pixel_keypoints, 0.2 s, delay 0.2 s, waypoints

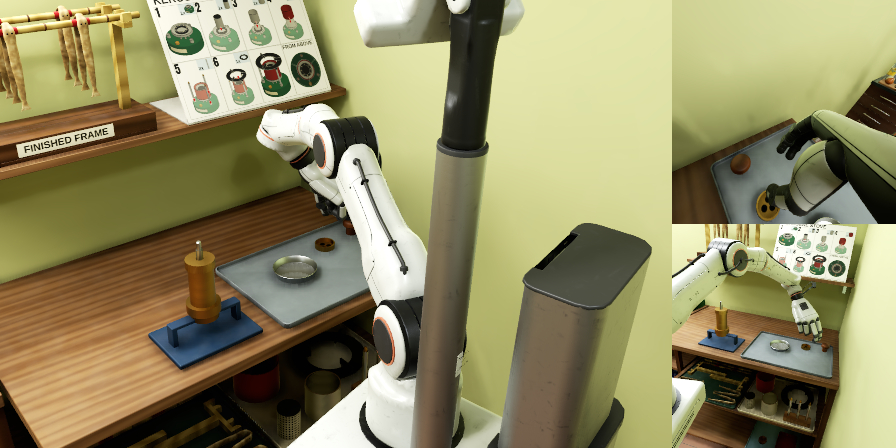R 13 -29 1778, 4 67 74, 96 19 -22, 57, tips 21 27 177, 34 106 178, 9 106 178, -14 57 94, -30 56 85. Base. Camera 923, 2 -88 -47

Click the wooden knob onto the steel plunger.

R504431521496477521522481523t500500500i500500500m500499499r500500500l500500500 B500500500
